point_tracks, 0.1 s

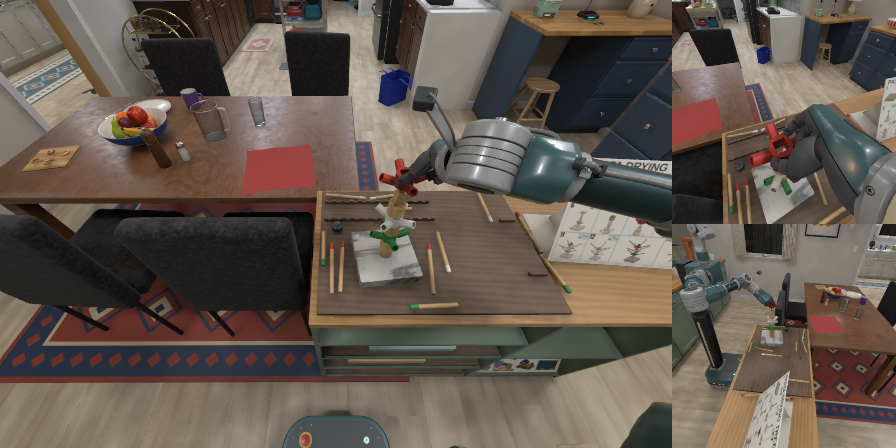R 143 -99 518, -45 26 85, 62 -60 51, 20, tips 15 22 124, 15 69 125, 6 45 63, -10 43 56, -22 42 51. Base. Head 0 50. Camera 666, 0 -64 -77
0: (456.6, 142.6, 0.416)
1: (401.0, 179.2, 0.508)
2: (410.5, 169.1, 0.528)
3: (0.015, 0.022, 0.124)
4: (0.015, 0.069, 0.125)
5: (0.006, 0.045, 0.063)
6: (-0.010, 0.043, 0.056)
7: (-0.022, 0.042, 0.051)
base: (0.000, 0.000, 0.000)
head: (-0.001, 0.873)

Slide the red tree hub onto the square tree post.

0: (455.0, 143.7, 0.419)
1: (402.0, 178.1, 0.515)
2: (407.9, 171.8, 0.528)
3: (0.019, 0.062, 0.108)
4: (0.022, 0.031, 0.108)
7: (-0.021, 0.041, 0.052)
head: (-0.003, 0.872)
